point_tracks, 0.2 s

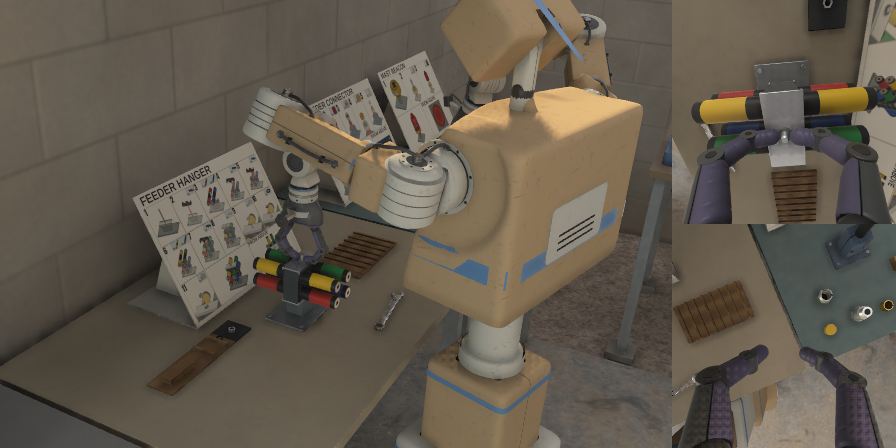R 285 -159 1894, -24 73 64, 80 -23 56, 34, tips 0 -26 146, 0 25 146. L -73 80 1637, -4 90 43, -86 -25 44, 10, tips 0 14 130, 0 -12 131. Base. Camera 894, 4 -90 -43
0: (467.6, 118.8, 1.817)
1: (442.6, 160.4, 1.879)
2: (458.3, 156.4, 1.910)
3: (0.000, -0.026, 0.146)
4: (0.000, 0.025, 0.146)
10: (302.0, 209.3, 1.585)
11: (294.9, 258.7, 1.643)
12: (306.7, 262.5, 1.630)
13: (0.000, 0.014, 0.130)
14: (0.000, -0.012, 0.131)
base: (0.000, 0.000, 0.000)

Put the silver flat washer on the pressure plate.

0: (467.6, 118.8, 1.817)
1: (442.7, 160.4, 1.880)
2: (458.3, 156.4, 1.910)
3: (0.000, -0.025, 0.146)
10: (302.0, 209.3, 1.585)
11: (296.9, 259.3, 1.641)
12: (304.8, 261.8, 1.632)
13: (0.000, 0.012, 0.129)
14: (0.000, -0.008, 0.128)
